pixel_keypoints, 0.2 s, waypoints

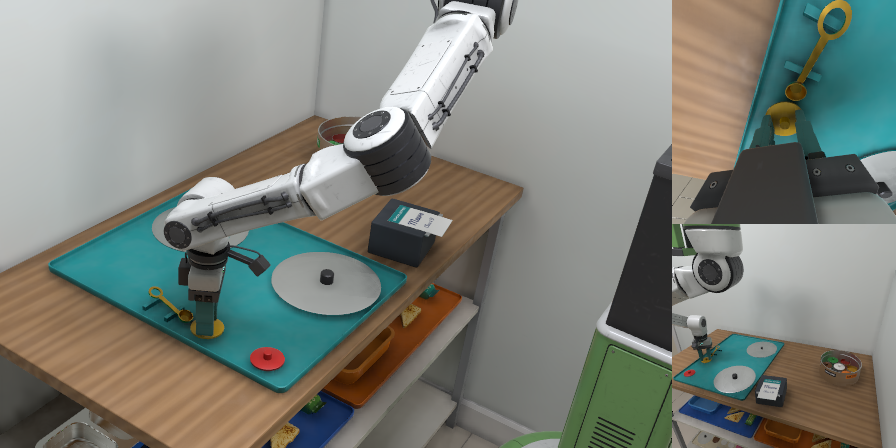R -219 164 1403, -10 86 50, 1 -50 86, 32. Base. Camera 893, 10 -86 -50

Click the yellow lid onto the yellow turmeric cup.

R372553500369649508372635492 B500500500
